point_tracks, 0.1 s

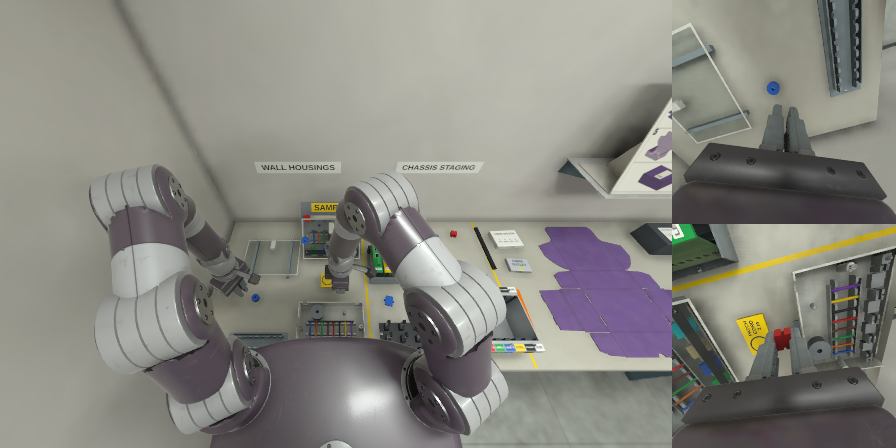R 15 202 789, 1 62 78, -3 78 -62, 20. L -299 208 762, 0 63 78, -48 68 -55, 9. Base. Head 0 52. Camera 846, 0 -62 -78
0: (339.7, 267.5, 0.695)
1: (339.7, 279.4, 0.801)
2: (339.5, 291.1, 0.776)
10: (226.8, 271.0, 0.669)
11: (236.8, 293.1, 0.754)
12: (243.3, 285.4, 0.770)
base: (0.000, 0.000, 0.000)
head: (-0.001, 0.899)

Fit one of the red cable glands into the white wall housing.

0: (322.1, 272.4, 0.699)
1: (323.9, 285.2, 0.802)
2: (323.5, 293.7, 0.784)
10: (226.8, 271.1, 0.669)
11: (236.8, 293.1, 0.754)
12: (243.3, 285.3, 0.771)
